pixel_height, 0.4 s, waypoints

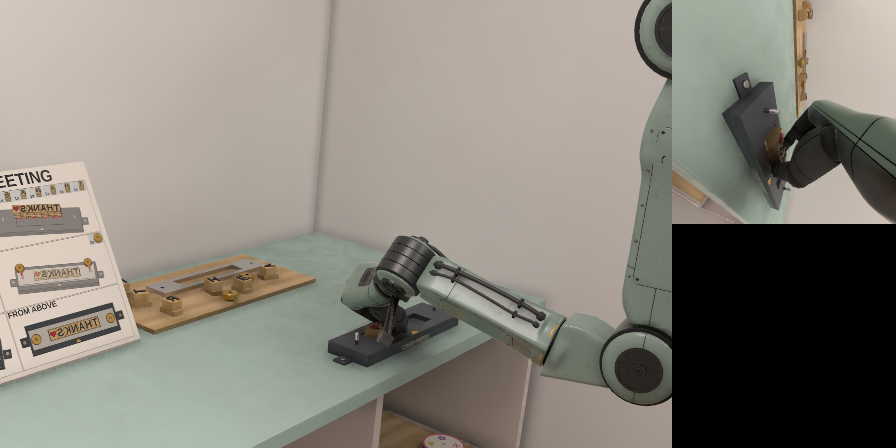R 136 548 1451, 47 64 61, -79 0 61, 10, tips 20 35 148, 21 76 150, 8 53 76, -13 51 68. Base. Camera 585, 2 26 97, 100 -8 0

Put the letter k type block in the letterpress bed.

R388321036500500500490t501509498i502490498m500500500r500500500 B500500500
